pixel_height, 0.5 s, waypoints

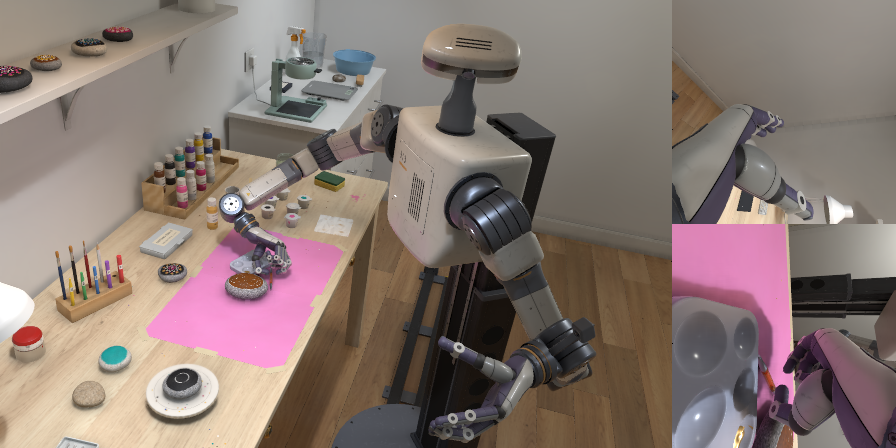R -94 1011 1397, 12 70 -70, 99 -9 8, 7, tips 17 31 106, 18 63 108, 6 44 74, -10 40 66, -21 39 60. L 202 628 640, -98 -17 4, 11 -42 90, 96, tips 15 12 123, 21 -106 124, 4 -106 125, -13 -107 122, -28 -104 102. Base. Camera 1030, 4 51 86, 100 -8 0

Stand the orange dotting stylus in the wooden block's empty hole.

R271282000500500500501t500500500i500500500m500500500r500500499l500500500 L443382402 B500500500
